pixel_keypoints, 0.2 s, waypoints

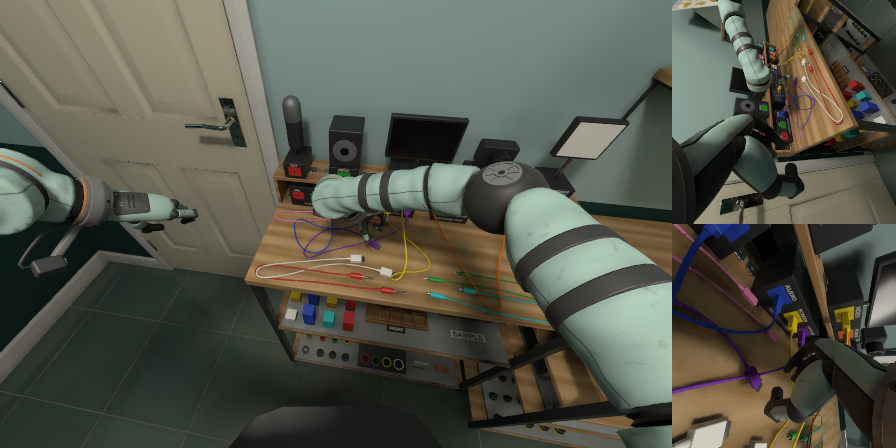R 107 31 641, 33 81 48, 67 -56 49, 14, tips 14 21 91, 14 58 92, 6 36 62. L -291 1 448, -17 29 94, -93 28 -25, 15, tips 14 -20 90, 14 -59 92, 5 -37 62. Base. Head 0 41. Camera 1365, 0 -66 -75

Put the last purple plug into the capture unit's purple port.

R533467501542530504548522499t501505500i501495500m500500500 L299462500327505498351495501t500500500i500500500m500500500 B500500500
